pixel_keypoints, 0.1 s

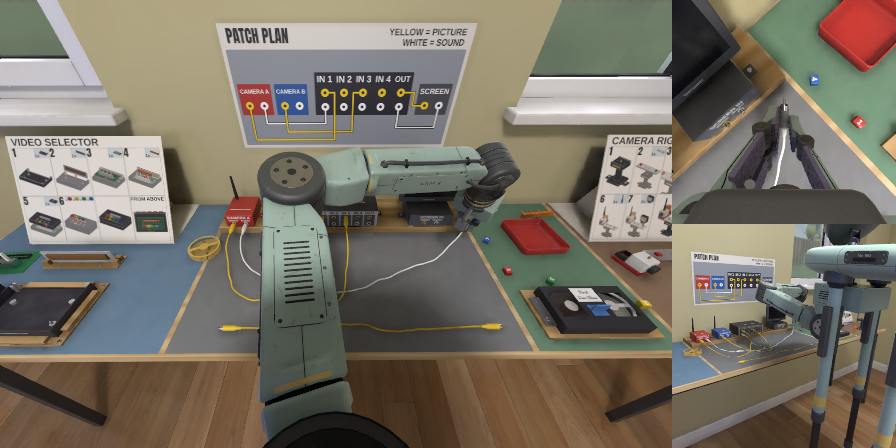R 345 0 691, 25 41 88, 75 50 -45, 11. Base. Head 0 41. Camera 551, 0 -76 -66

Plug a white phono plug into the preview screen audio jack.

R634462507620494502628498511 B500500500
